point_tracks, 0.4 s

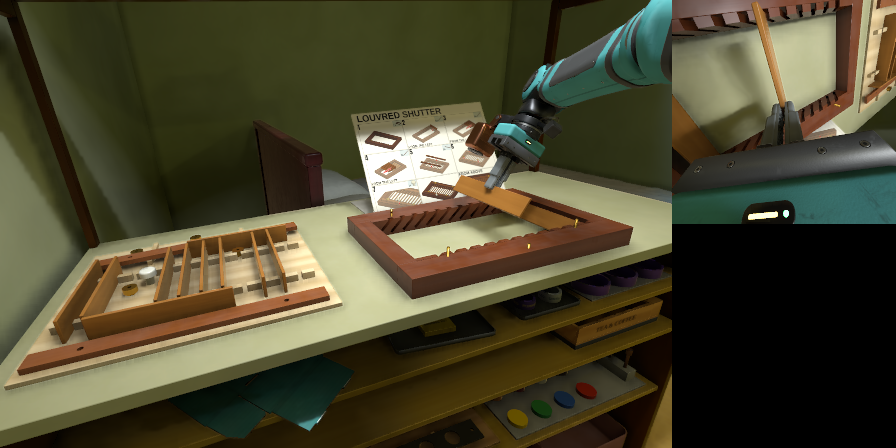R 348 -87 783, -45 87 17, -84 -35 -42, 5. Base. Camera 346, -7 -93 -37
0: (521.8, 134.2, 0.762)
1: (495.9, 186.1, 0.788)
2: (488.6, 181.6, 0.778)
base: (0.000, 0.000, 0.000)

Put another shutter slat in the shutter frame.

0: (572.2, 134.5, 0.795)
1: (540.5, 181.0, 0.812)
2: (536.1, 176.3, 0.804)
